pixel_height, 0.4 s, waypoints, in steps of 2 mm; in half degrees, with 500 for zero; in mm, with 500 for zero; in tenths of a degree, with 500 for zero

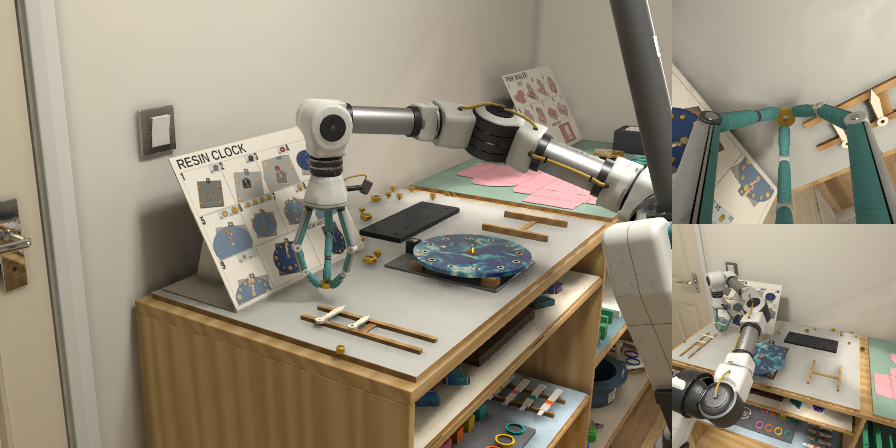R -19 536 1352, -1 100 0, -9 0 -100, 18, tips 0 -13 199, 15 9 199, -14 9 199. Base. Camera 1418, 0 30 95, 100 0 0

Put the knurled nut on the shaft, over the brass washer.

R346248468500472499486t500513496i483490494m516491494
